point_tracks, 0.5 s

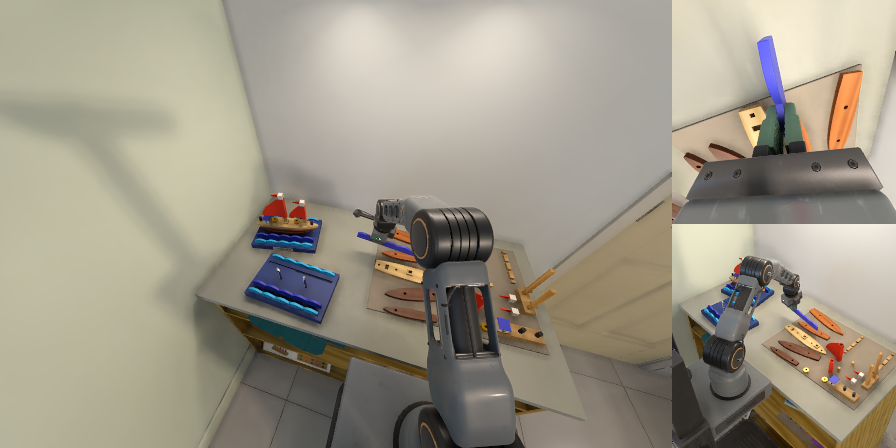R 158 57 854, -3 53 85, 36 -79 50, 7. Base. Camera 1555, 0 -70 -71
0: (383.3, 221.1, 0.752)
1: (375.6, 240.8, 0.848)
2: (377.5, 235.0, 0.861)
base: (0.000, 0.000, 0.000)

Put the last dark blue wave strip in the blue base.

0: (348.4, 222.5, 0.733)
1: (344.3, 244.1, 0.823)
2: (346.0, 239.8, 0.834)
